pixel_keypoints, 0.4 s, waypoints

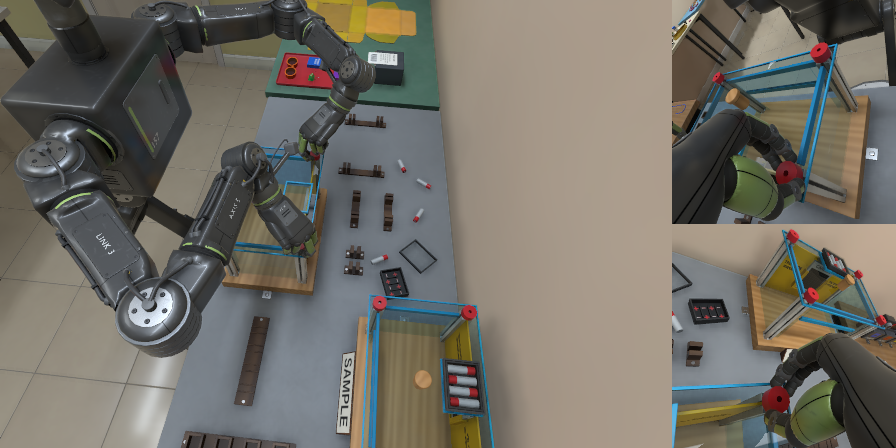R -81 45 782, -4 55 83, 78 54 -32, 19, tips 15 28 125, 24 62 125, 6 62 125, -10 43 56, -22 42 51. L -53 -189 937, -3 55 83, 83 -46 33, 17, tips 20 -33 124, 24 -64 126, 5 -65 125, -11 -43 56, -22 -42 51. Base. Camera 892, 3 -55 -83

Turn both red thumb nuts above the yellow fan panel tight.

R459482500459524497467534504t505522493i498491497m500492496r500499500l501499500 L478336500483389497475393503t488473488i498516494m501512495r500500500l501501500 B500500500
